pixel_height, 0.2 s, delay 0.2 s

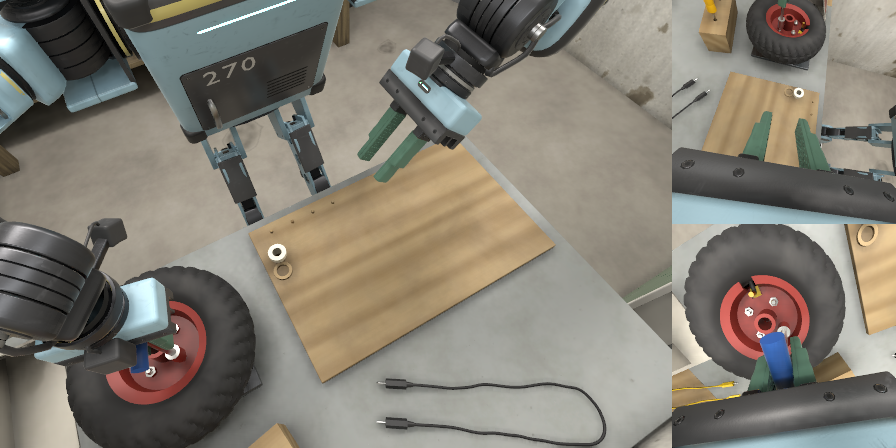R -237 467 100, 0 100 0, 95 0 30, 17. L 38 387 305, -59 74 -33, -49 0 87, 30. Base. Camera 620, -3 87 49, 100 3 0

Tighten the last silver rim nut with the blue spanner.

R154342151500501498483 L376161234
